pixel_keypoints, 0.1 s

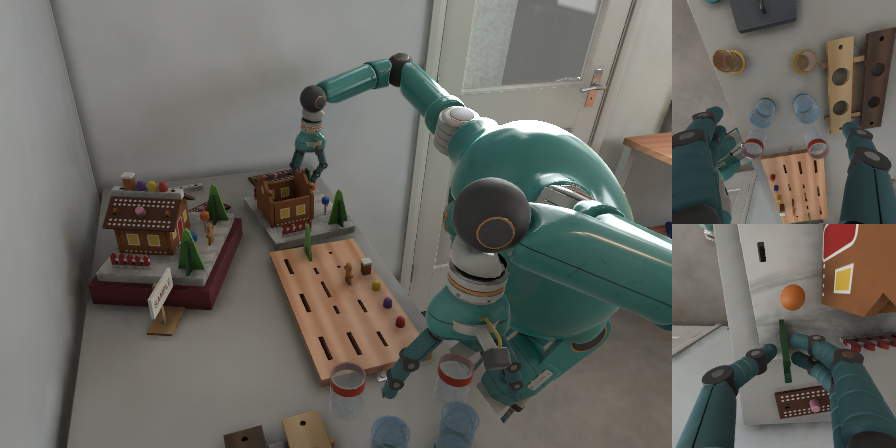R -82 -134 1422, -9 87 49, -91 13 -40, 14, tips 0 -16 146, 12 15 147, -12 15 147. L 139 193 582, -4 86 51, -99 2 -10, 126, tips 0 75 145, 12 -74 147, -12 -74 147. Base. Camera 652, 3 -86 -51

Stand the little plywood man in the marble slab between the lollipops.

R474356487478414489464415486t500500500i500500500m500500500 L631623500 B500500500
